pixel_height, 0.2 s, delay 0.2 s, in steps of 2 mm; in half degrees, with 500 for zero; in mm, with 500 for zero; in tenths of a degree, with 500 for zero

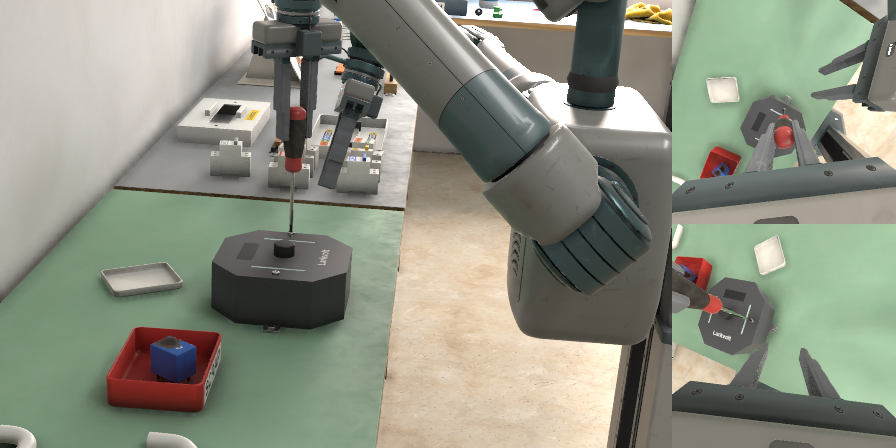R 11 537 1680, -27 91 -31, -6 31 95, 58. L -45 424 1569, 0 100 0, 85 0 52, 28. Base. Camera 1512, 2 34 94, 100 -5 0

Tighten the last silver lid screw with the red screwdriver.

R327179488 L294132542500625500472 B500500500
